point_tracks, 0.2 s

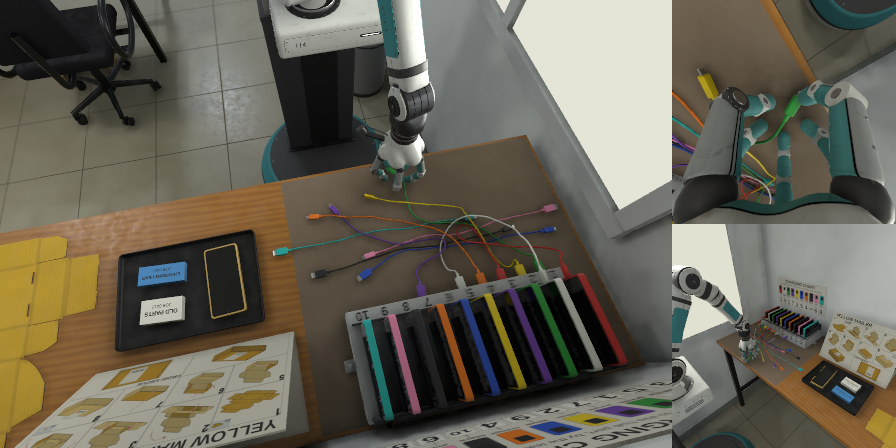R 155 -128 876, 5 43 90, 98 -21 5, 44, tips 0 -30 147, 37 -12 145, 18 25 147, -17 24 147, -29 -9 147. Base. Camera 1599, -2 -39 -92
0: (401.3, 142.8, 0.768)
1: (383.4, 175.6, 0.874)
2: (407.5, 170.6, 0.877)
3: (0.000, -0.030, 0.147)
4: (0.037, -0.012, 0.145)
5: (0.018, 0.025, 0.147)
6: (-0.017, 0.024, 0.147)
7: (-0.029, -0.009, 0.147)
base: (0.000, 0.000, 0.000)

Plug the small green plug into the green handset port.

0: (401.2, 144.3, 0.771)
1: (385.0, 176.0, 0.878)
2: (405.5, 171.8, 0.881)
3: (0.000, -0.025, 0.147)
4: (0.039, -0.012, 0.147)
5: (0.015, 0.021, 0.147)
6: (-0.013, 0.019, 0.147)
7: (-0.024, -0.008, 0.147)
